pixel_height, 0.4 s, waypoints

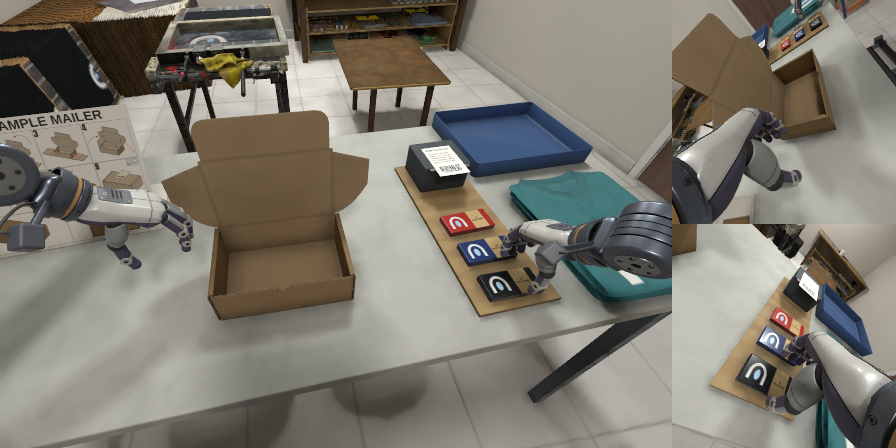R 335 485 357, 0 100 1, -17 -1 98, 68, tips 15 6 124, 21 88 126, 4 88 125, -13 89 122, -27 89 109. L -289 421 341, 0 100 0, -85 0 -52, 62, tips 15 -8 124, 21 -85 125, 4 -86 125, -13 -86 121, -28 -88 109. Base. Head -12 46. Camera 553, 0 72 69, 100 0 0

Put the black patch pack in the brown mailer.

R517270059500500500498t500503500i500500500m500499500r500500500l499500500 L159252133t500500500i500500500m500500500r500500500l500501500 B500500500
